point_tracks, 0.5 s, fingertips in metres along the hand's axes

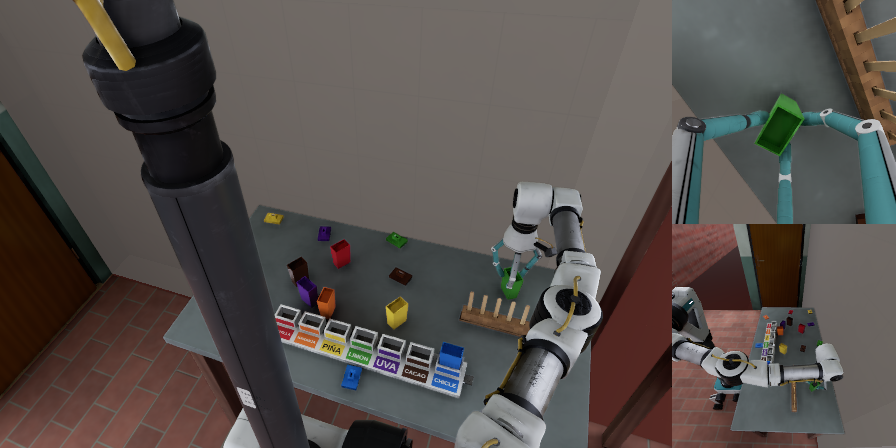R 480 150 1315, 8 71 70, -98 19 -7, 35, tips 0 -26 199, 19 12 199, -19 13 198. Base. Camera 1131, -8 -71 -70
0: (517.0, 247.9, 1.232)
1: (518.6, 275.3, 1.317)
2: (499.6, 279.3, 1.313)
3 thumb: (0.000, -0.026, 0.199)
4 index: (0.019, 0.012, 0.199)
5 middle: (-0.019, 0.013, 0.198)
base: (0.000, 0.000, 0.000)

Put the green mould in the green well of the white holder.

0: (520.3, 234.1, 1.194)
1: (518.7, 263.3, 1.281)
2: (505.1, 267.4, 1.275)
3 thumb: (0.000, -0.013, 0.196)
4 index: (0.015, 0.002, 0.196)
5 middle: (-0.016, 0.003, 0.196)
